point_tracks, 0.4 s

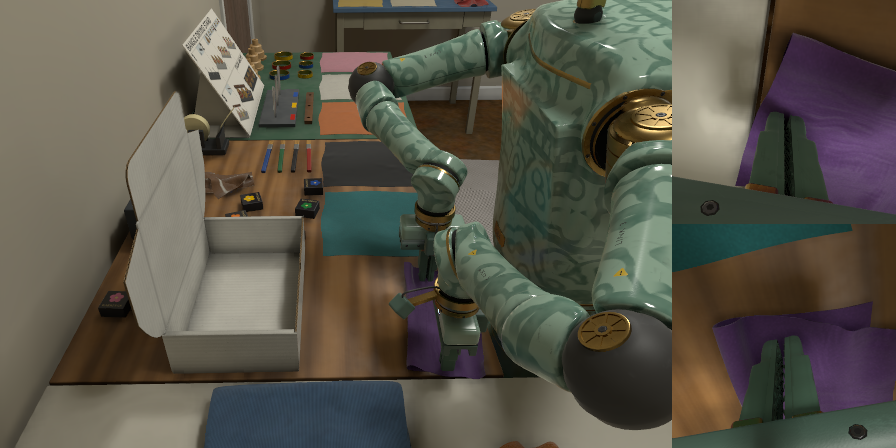R 170 93 979, 0 82 57, 100 0 0, 4. L 173 212 807, 1 82 57, 3 -57 82, 3. Base. Camera 648, 0 -82 -57
0: (432.3, 220.0, 0.911)
1: (419.0, 272.5, 0.979)
2: (431.6, 272.5, 0.979)
10: (455.9, 302.4, 0.739)
11: (445.4, 353.4, 0.817)
12: (447.5, 365.0, 0.798)
base: (0.000, 0.000, 0.000)

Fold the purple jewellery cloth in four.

0: (432.3, 209.6, 0.905)
1: (416.1, 263.1, 0.973)
2: (434.6, 263.2, 0.973)
10: (453.7, 293.1, 0.732)
11: (442.5, 341.1, 0.817)
12: (446.6, 362.4, 0.782)
